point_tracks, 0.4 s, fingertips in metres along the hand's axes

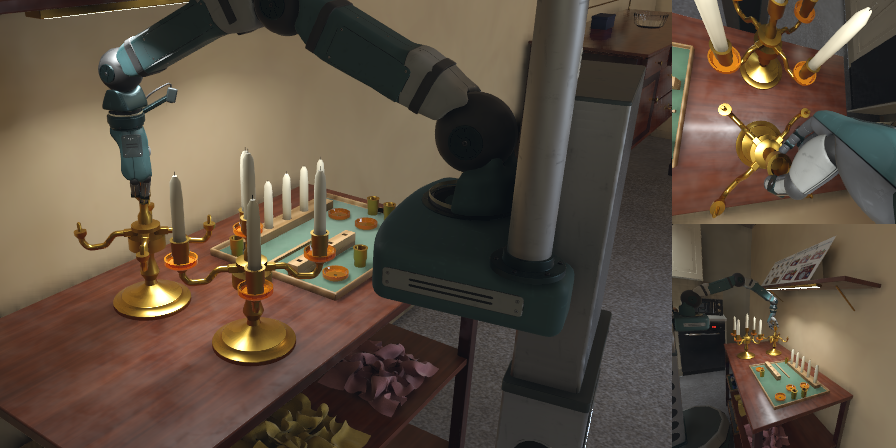R -371 -68 1383, -17 50 85, 19 86 -47, 22, tips 14 21 124, 16 71 125, 7 44 68. Base. Camera 1503, 2 -92 -40
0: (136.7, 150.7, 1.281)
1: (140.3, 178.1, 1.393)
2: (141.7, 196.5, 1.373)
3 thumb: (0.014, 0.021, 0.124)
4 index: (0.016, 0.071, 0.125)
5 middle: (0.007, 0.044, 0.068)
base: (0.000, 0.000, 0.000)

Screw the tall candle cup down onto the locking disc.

0: (105.4, 149.0, 1.289)
1: (143.9, 182.0, 1.389)
2: (136.4, 193.1, 1.378)
3 thumb: (0.016, 0.032, 0.122)
4 index: (0.016, 0.061, 0.123)
5 middle: (0.007, 0.044, 0.065)
